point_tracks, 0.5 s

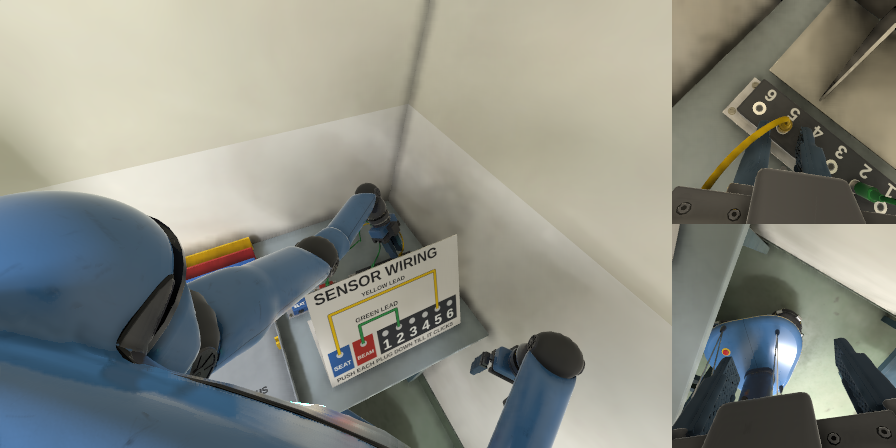R 384 369 657, 0 63 77, 88 37 -30, 94. L 199 90 915, 48 79 39, -60 62 -51, 27. Base. Head 29 51. Camera 839, 0 -63 -77
0: (522.9, 366.8, 0.565)
1: (471.8, 365.7, 0.675)
2: (522.4, 391.8, 0.640)
10: (380.4, 221.6, 0.868)
11: (391.8, 255.0, 0.903)
12: (398.8, 245.6, 0.927)
base: (0.000, 0.000, 0.000)
head: (0.502, 0.885)

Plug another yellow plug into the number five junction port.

0: (522.8, 367.0, 0.564)
1: (471.7, 365.8, 0.675)
2: (522.3, 392.0, 0.640)
10: (374.4, 200.2, 0.821)
11: (381.5, 238.4, 0.860)
12: (392.7, 224.7, 0.895)
